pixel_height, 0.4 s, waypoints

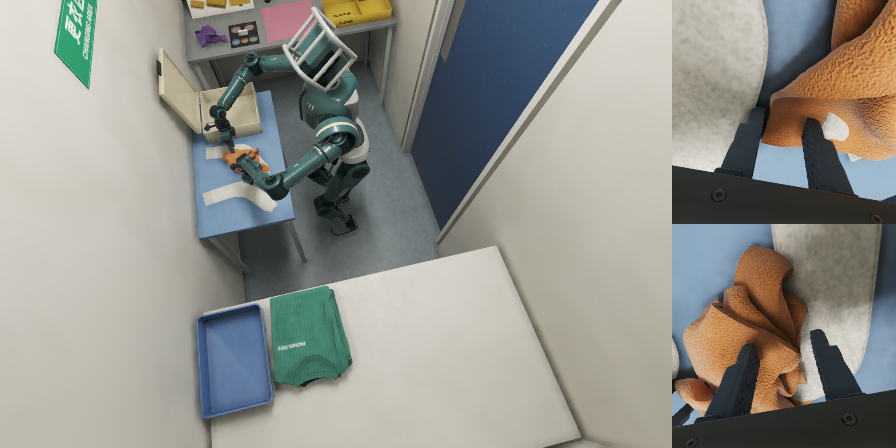R -591 1447 1067, 7 96 -28, -22 29 93, 44. L -450 1490 889, 4 100 9, 43 -10 90, 33. Base. Camera 1505, -3 92 40, 100 3 0

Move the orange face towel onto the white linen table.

R232147055500500500488 L257180012500500500491 B500500500
